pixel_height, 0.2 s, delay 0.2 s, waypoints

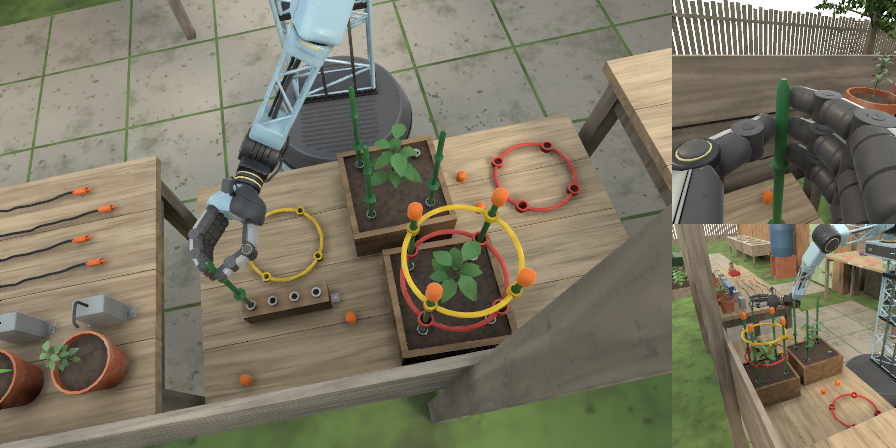R -327 815 297, -27 1 -96, -96 0 27, 6, tips 0 -18 175, 30 12 178, 0 11 178, -30 12 177. Base. Camera 1158, -10 90 42, 99 11 0

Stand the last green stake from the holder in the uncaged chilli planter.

R207258387499500501494t500521491i500490496m500488495r500490496 B500500500
